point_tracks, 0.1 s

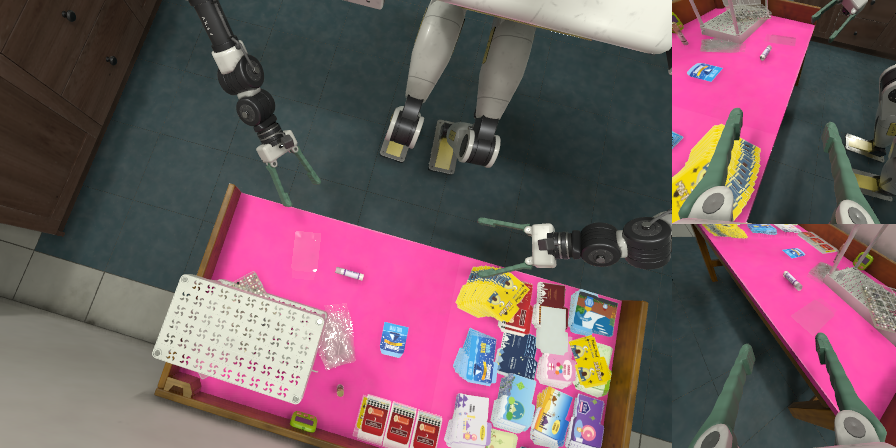R -97 -93 1060, 41 80 44, -67 59 -44, 97. L 381 61 985, -81 6 58, 9 -97 23, 124. Camera 1080, 0 -19 -98
0: (279.7, 151.8, 1.007)
1: (314.8, 178.5, 1.086)
2: (284.9, 201.6, 1.034)
10: (533.7, 245.2, 0.915)
11: (482.1, 219.8, 1.002)
12: (482.1, 274.4, 0.968)

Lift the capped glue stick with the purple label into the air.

0: (283.0, 168.2, 0.984)
1: (317.8, 190.8, 1.068)
2: (294.0, 215.4, 1.026)
10: (533.8, 245.3, 0.916)
11: (482.2, 219.8, 1.003)
12: (482.1, 274.4, 0.969)
